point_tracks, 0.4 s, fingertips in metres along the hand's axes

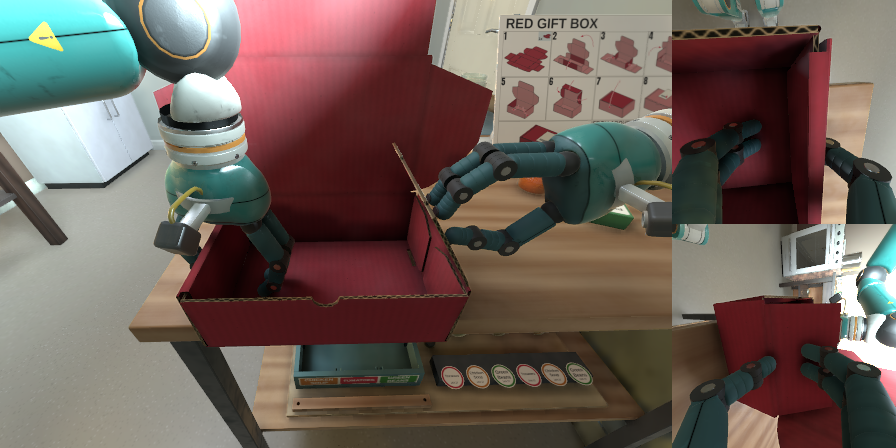R 114 -2 259, -90 35 26, -44 -71 -55, 27, tips 0 -17 142, 12 27 147, -12 26 147. L -112 58 310, -6 79 61, -99 -10 3, 50, tips 0 34 145, 12 -33 147, -12 -33 147. Base. Head -4 37. Camera 255, 0 -80 -60
0: (595.8, 170.9, 0.229)
1: (457.4, 237.6, 0.272)
2: (447.9, 202.9, 0.247)
3 thumb: (0.000, -0.017, 0.142)
4 index: (0.012, 0.027, 0.147)
5 middle: (-0.012, 0.026, 0.147)
10: (216.3, 182.0, 0.237)
11: (208.4, 270.5, 0.311)
12: (267.8, 277.1, 0.309)
13 thumb: (0.000, 0.034, 0.145)
14 index: (0.012, -0.033, 0.147)
15 middle: (-0.012, -0.033, 0.147)
base: (0.000, 0.000, 0.000)
head: (-0.070, 0.646)

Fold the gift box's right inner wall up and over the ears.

0: (570.6, 151.9, 0.220)
1: (455.0, 248.2, 0.282)
2: (422.0, 210.5, 0.253)
3 thumb: (0.000, -0.038, 0.148)
4 index: (0.012, 0.026, 0.147)
10: (220.2, 191.1, 0.242)
11: (207.0, 275.8, 0.315)
12: (271.2, 283.5, 0.314)
14 index: (0.012, -0.045, 0.149)
15 middle: (-0.012, -0.033, 0.148)
